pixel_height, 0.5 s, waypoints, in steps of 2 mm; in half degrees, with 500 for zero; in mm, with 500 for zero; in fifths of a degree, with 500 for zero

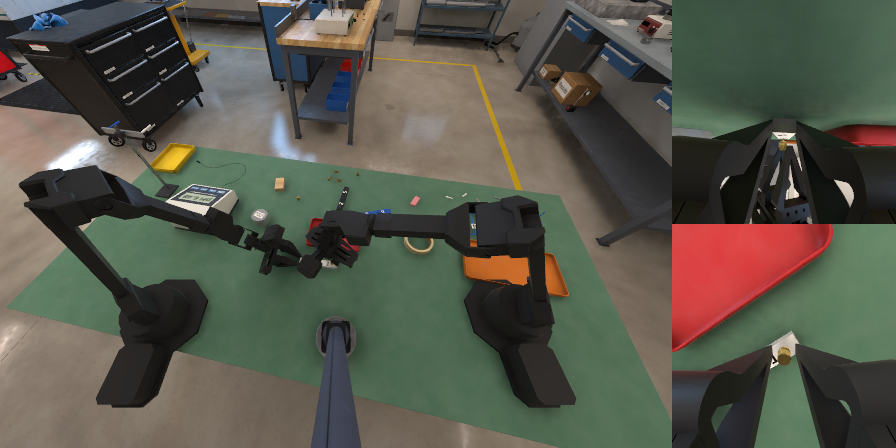R -10 622 300, 1 100 2, 80 0 -60, 21. L -116 643 312, 82 56 -12, 15 -1 99, 19. Head 0 55. Camera 1508, 0 82 57, 100 0 0

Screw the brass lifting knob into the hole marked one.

R332260442498372497500 L298259432500500500495
